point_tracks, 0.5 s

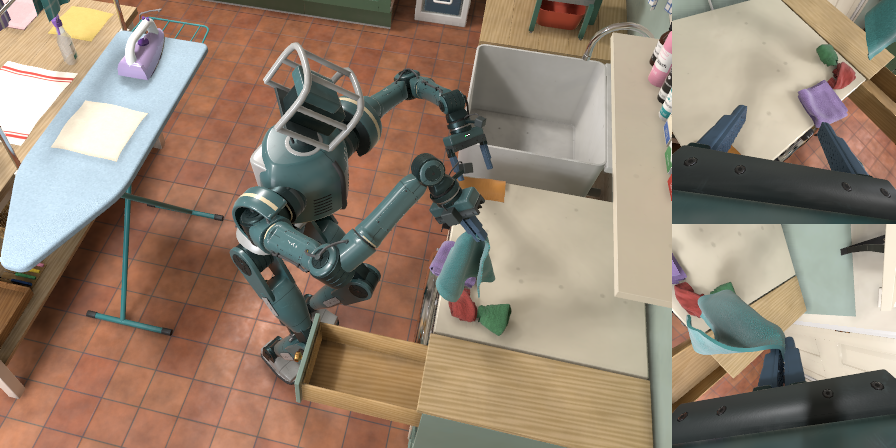R 328 25 1501, 62 69 38, 66 -19 -73, 4. L 402 -154 1908, 34 93 13, -89 36 -28, 90. Base. Camera 2458, 0 -61 -79
0: (449.6, 197.1, 1.456)
1: (474.6, 235.0, 1.510)
2: (483.1, 233.1, 1.493)
10: (460.7, 130.6, 1.893)
11: (458.0, 176.4, 1.892)
12: (489.3, 163.6, 1.924)
base: (0.000, 0.000, 0.000)

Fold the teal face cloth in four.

0: (449.4, 197.2, 1.456)
1: (474.0, 235.1, 1.511)
2: (483.5, 233.0, 1.491)
10: (460.7, 130.6, 1.892)
11: (457.9, 176.4, 1.892)
12: (489.3, 163.6, 1.923)
base: (0.000, 0.000, 0.187)
